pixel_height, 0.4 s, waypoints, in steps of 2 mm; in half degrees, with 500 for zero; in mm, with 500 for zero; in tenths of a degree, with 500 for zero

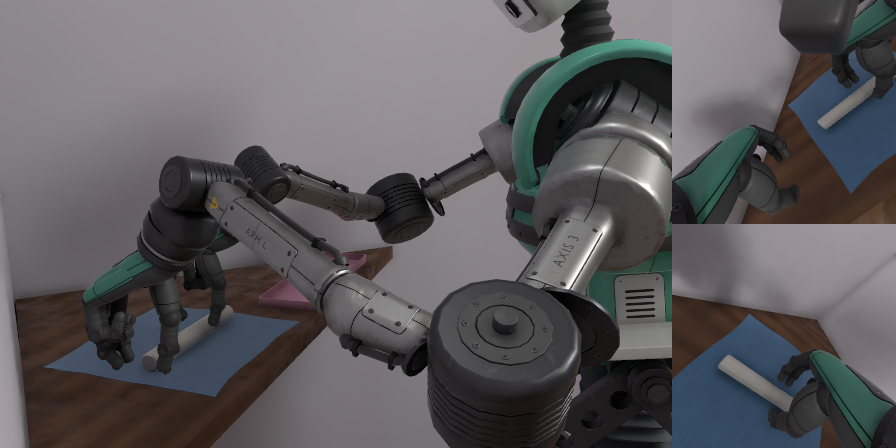R -200 311 882, 0 100 1, -94 0 35, 40, tips 15 19 124, 24 74 125, 6 74 125, -10 40 66, -21 39 59. L -216 290 685, 1 100 1, 92 -1 -39, 40, tips 15 -19 124, 24 -74 125, 6 -75 125, -10 -40 66, -21 -39 60. Base. Camera 1234, 0 21 98, 100 2 0

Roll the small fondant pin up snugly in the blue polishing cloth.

R258298462499496499501t499499500i500500500m500500500r500500500l500500500 L184353463500500500501t500500500i500500500m501500500r500500500l500500500 B500500500
